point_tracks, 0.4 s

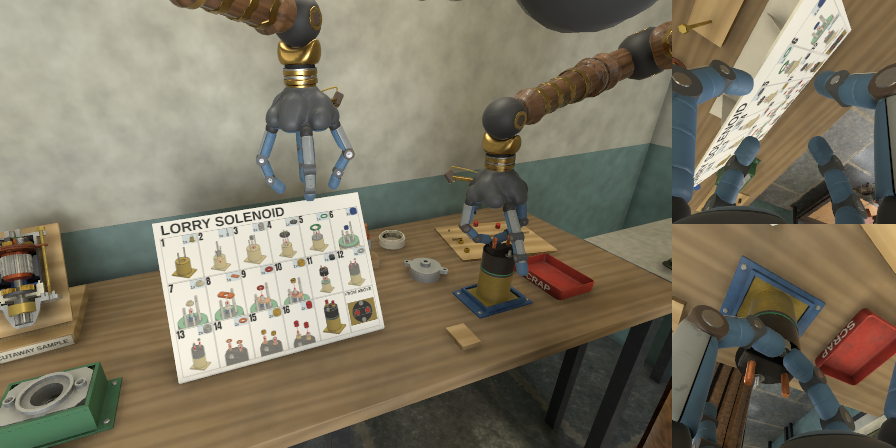R 360 42 887, 8 90 43, 99 -11 4, 7, tips 0 -12 161, 133 0 168, 0 14 163, -134 0 167. L -57 -81 751, 3 90 43, 99 -9 13, 83, tips 0 51 179, 52 0 179, 0 -51 178, -52 0 179. Base. Camera 569, -3 -90 -43
0: (495.4, 192.8, 0.836)
1: (484.9, 241.9, 0.886)
2: (496.1, 240.6, 0.887)
3: (0.000, -0.012, 0.161)
4: (0.133, 0.000, 0.168)
5: (0.000, 0.014, 0.163)
6: (-0.134, 0.000, 0.167)
10: (302.1, 119.2, 0.700)
11: (331.9, 179.5, 0.758)
12: (279.4, 183.6, 0.745)
13: (0.000, 0.051, 0.179)
14: (0.052, 0.000, 0.179)
15: (0.000, -0.051, 0.178)
16: (-0.052, 0.000, 0.179)
base: (0.000, 0.000, 0.000)

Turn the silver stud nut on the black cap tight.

0: (492.2, 193.1, 0.837)
1: (484.3, 241.9, 0.889)
2: (497.1, 240.9, 0.885)
3: (0.000, -0.014, 0.161)
4: (0.136, 0.000, 0.165)
5: (0.000, 0.015, 0.163)
6: (-0.137, 0.000, 0.165)
10: (302.2, 119.2, 0.700)
11: (332.0, 179.5, 0.758)
12: (279.5, 183.6, 0.745)
14: (0.051, 0.000, 0.179)
